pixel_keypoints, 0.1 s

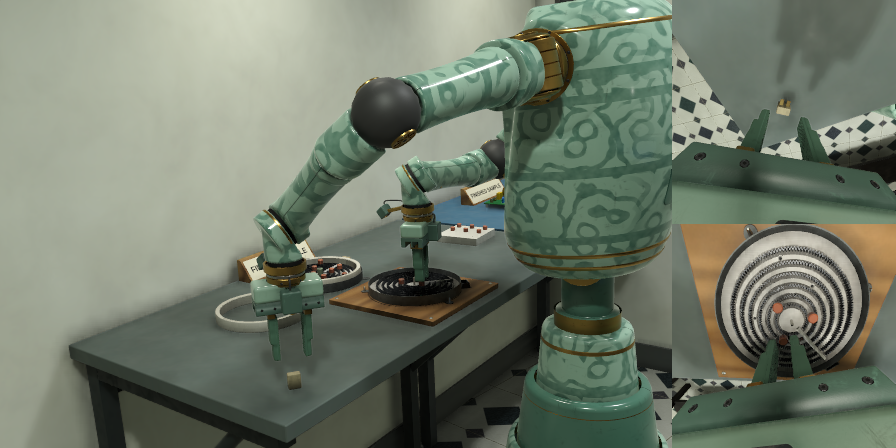R 184 106 1602, 9 97 23, 39 -25 89, 18. L -73 206 1228, 6 97 24, 97 -12 22, 40. Base. Camera 551, -7 -97 -23

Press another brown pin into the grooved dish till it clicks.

R584469511584553511589546511 L450582500 B500500500
